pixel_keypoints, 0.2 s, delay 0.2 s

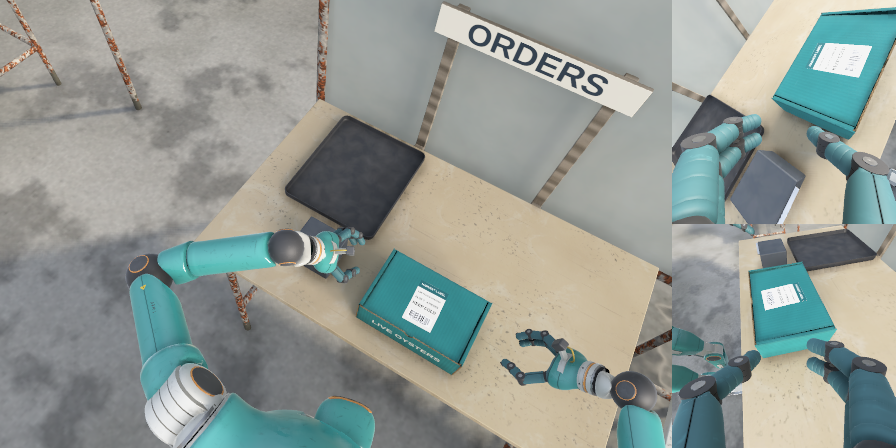R 389 276 1065, -59 -10 80, 66 -63 41, 50, tips 0 -35 146, 12 33 147, -12 33 146. L 46 74 1161, 61 12 78, -6 99 -10, 50, tips 0 34 145, 12 -33 147, -12 -33 147. Base. Camera 2031, 5 -50 -86

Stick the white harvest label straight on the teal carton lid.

R731717503669709501686670504t500499500i500500500m500501500 L486541501516571501519523501t500500500i500500500m500500500
